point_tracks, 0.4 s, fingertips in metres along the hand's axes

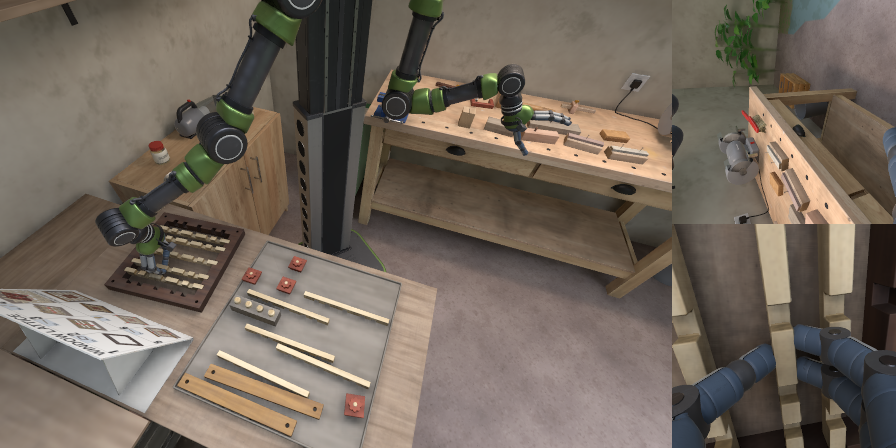R -547 132 990, -7 75 65, -23 63 -75, 7, tips 0 -12 144, 12 12 146, -12 12 146. L 688 -288 1041, 85 50 16, -43 50 75, 126, tips 0 75 145, 12 -74 147, -12 -74 147. Base. Camera 882, 4 -66 -75
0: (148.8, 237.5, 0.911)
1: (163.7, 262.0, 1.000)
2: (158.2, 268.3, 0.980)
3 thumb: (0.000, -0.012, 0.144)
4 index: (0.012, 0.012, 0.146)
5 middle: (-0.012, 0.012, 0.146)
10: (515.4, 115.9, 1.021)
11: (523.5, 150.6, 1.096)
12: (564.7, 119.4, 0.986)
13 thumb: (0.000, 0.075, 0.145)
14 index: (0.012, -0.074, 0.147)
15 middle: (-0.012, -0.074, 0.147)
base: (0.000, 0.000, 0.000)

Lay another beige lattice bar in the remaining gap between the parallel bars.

0: (148.9, 237.8, 0.912)
1: (164.5, 261.5, 1.003)
2: (157.7, 269.3, 0.978)
3 thumb: (0.000, -0.016, 0.144)
4 index: (0.012, 0.016, 0.146)
5 middle: (-0.012, 0.016, 0.146)
10: (515.4, 115.8, 1.021)
11: (523.4, 150.6, 1.096)
12: (564.6, 119.4, 0.986)
